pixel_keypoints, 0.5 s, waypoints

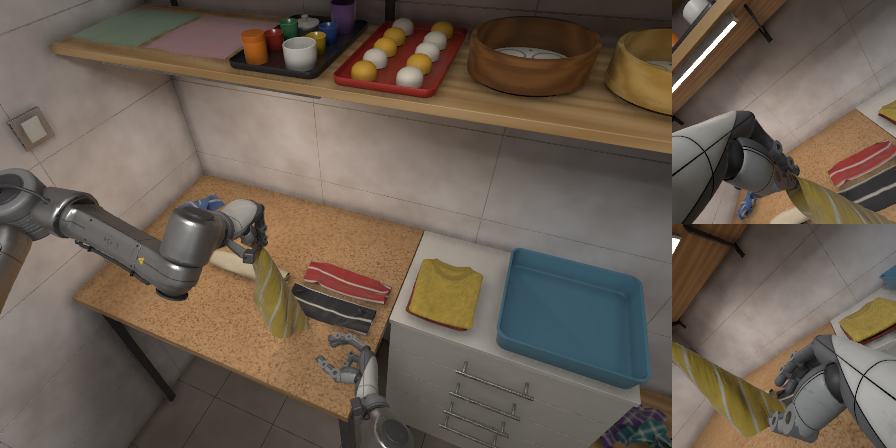R -16 276 892, -79 -17 59, 56 -60 58, 32, tips 15 27 134, 26 75 135, 7 75 135, -11 44 71. L -162 35 860, 8 52 85, -29 83 -48, 0, tips 17 -42 136, 27 -51 135, 8 -52 135, -11 -47 60. Base. Camera 1806, -5 -72 -69

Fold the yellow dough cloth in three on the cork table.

R538719500484704498499672502t500501500i500499500m500500500r500499500 L401477501418531499425519496t503477492i496509496m497508495r500500500 B500500500
